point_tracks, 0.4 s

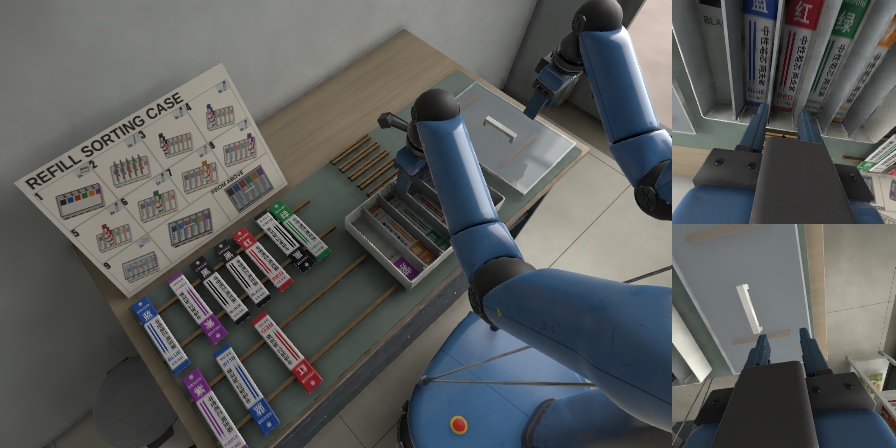R 452 -264 948, -2 42 91, 76 -59 28, 44. L 162 -95 914, -2 41 91, -75 59 -28, 44. Base. Camera 830, -5 -48 -87
0: (565.4, 64.1, 0.838)
1: (528.7, 112.1, 0.938)
2: (546.6, 97.6, 0.957)
10: (421.6, 146.4, 0.805)
11: (399.7, 187.1, 0.905)
12: (420.7, 170.4, 0.923)
base: (0.000, 0.000, 0.000)

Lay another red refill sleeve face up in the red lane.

0: (565.6, 64.1, 0.838)
1: (528.7, 112.1, 0.938)
2: (546.6, 97.6, 0.957)
10: (420.7, 144.5, 0.795)
11: (398.9, 186.4, 0.895)
12: (419.1, 168.7, 0.914)
